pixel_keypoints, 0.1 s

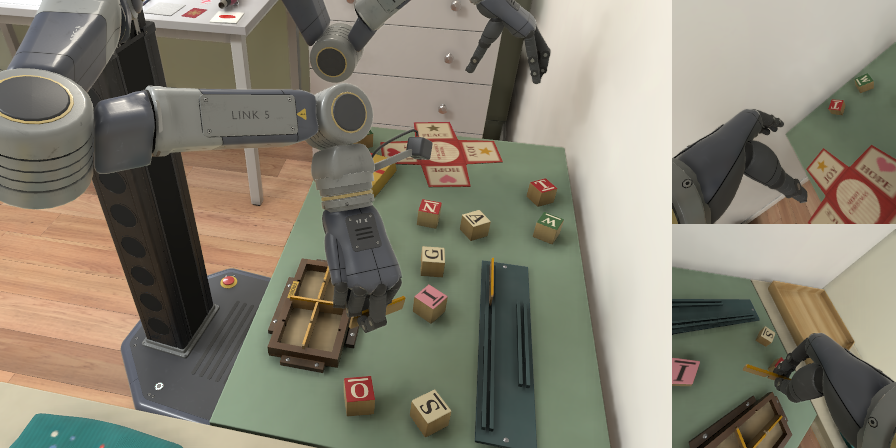R 39 108 690, -7 78 63, 36 60 -71, 0, tips 14 38 124, 23 50 125, 7 54 124, -10 42 57, -22 41 52. L 304 -276 1027, 0 76 65, -95 -21 25, 96, tips 15 12 123, 21 -106 124, 4 -106 125, -13 -107 122, -28 -104 102. Base. Camera 626, -1 -76 -65

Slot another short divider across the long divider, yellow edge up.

R519508517506609517510626517t502508498i500501499m499497499r500500500l501500501 L679171500634265500699278500 B500500500
